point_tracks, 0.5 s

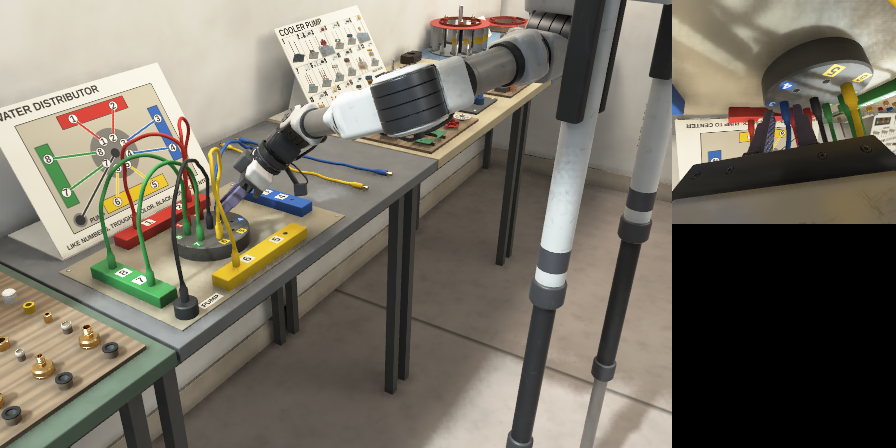R -219 -39 1309, -69 64 33, 2 47 -88, 26. Base. Camera 641, -2 -88 -47
0: (264.6, 162.7, 1.270)
1: (226.5, 198.2, 1.330)
2: (223.5, 208.5, 1.289)
base: (0.000, 0.000, 0.000)

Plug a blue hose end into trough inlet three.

0: (284.7, 121.9, 1.321)
1: (253.0, 165.9, 1.376)
2: (256.4, 175.3, 1.337)
